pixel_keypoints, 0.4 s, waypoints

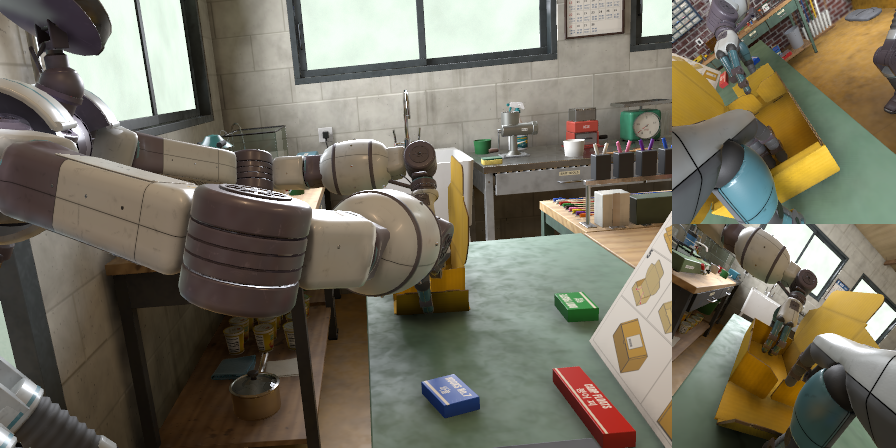R 188 126 1181, 20 79 57, 23 -61 76, 53, tips 21 7 153, 21 108 155, 9 54 93. L 211 86 1464, 10 96 26, 5 -27 96, 70, tips 21 -13 153, 30 -103 154, 6 -104 154. Base. Camera 1280, -9 -97 -23

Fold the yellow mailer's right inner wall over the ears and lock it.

R585499517590584523594548517t500500500i500500500m501500500 L582491502584551503586569509t500500500i501503501m500498501 B500500500
